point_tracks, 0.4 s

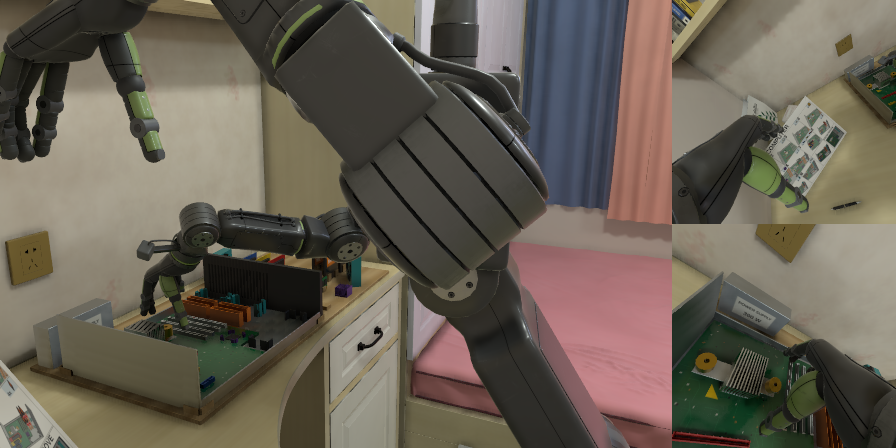R -331 179 1136, 0 97 24, -78 -15 61, 96, tips 15 -12 123, 23 106 124, 6 103 126, -10 40 66, -21 39 59. L -208 -66 498, 1 96 26, 96 6 -27, 96, tips 15 12 123, 21 -106 124, 4 -106 125, -13 -107 122, -28 -104 102. Base. Camera 531, -1 -97 -25
0: (159.4, 256.0, 1.107)
1: (182.9, 322.7, 1.101)
2: (146.7, 308.1, 1.171)
3: (0.015, -0.012, 0.123)
4: (0.023, 0.106, 0.124)
5: (0.006, 0.103, 0.126)
6: (-0.010, 0.040, 0.066)
7: (-0.021, 0.039, 0.059)
10: (72.5, -5.3, 0.467)
11: (150.5, 147.0, 0.483)
12: (34.5, 143.4, 0.514)
13: (0.015, 0.012, 0.123)
14: (0.021, -0.106, 0.124)
15: (0.004, -0.106, 0.125)
16: (-0.013, -0.107, 0.122)
17: (-0.028, -0.104, 0.102)
base: (0.000, 0.000, 0.000)

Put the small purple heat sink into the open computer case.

0: (174.0, 246.2, 1.122)
1: (193.9, 310.3, 1.124)
2: (163.8, 299.4, 1.180)
3: (0.015, 0.006, 0.124)
4: (0.024, 0.092, 0.125)
5: (0.006, 0.094, 0.125)
10: (72.3, -5.2, 0.467)
11: (150.2, 147.3, 0.483)
12: (34.1, 143.5, 0.514)
